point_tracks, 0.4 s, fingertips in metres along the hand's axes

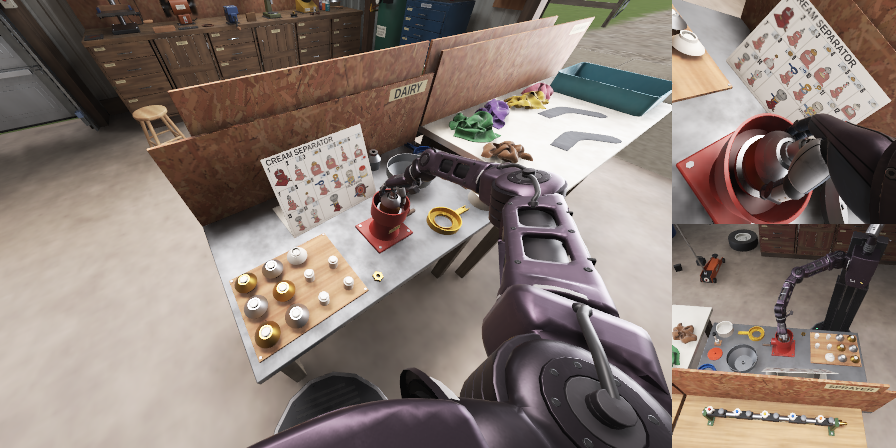R 190 -77 756, 7 68 73, -74 -45 50, 57, tips 12 5 105, 20 78 105, 5 71 105, -9 36 47, -18 35 42. Base. Head -18 50. Camera 680, 0 -64 -77
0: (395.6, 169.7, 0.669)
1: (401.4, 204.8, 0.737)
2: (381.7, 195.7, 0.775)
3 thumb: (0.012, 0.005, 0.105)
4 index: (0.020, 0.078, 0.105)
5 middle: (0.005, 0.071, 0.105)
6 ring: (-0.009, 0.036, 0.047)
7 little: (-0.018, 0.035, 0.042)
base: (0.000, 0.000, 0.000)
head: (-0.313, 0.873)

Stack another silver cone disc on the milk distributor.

0: (394.6, 171.5, 0.674)
1: (401.7, 206.8, 0.740)
2: (379.6, 196.5, 0.783)
3 thumb: (0.012, -0.002, 0.105)
4 index: (0.020, 0.083, 0.105)
5 middle: (0.005, 0.077, 0.105)
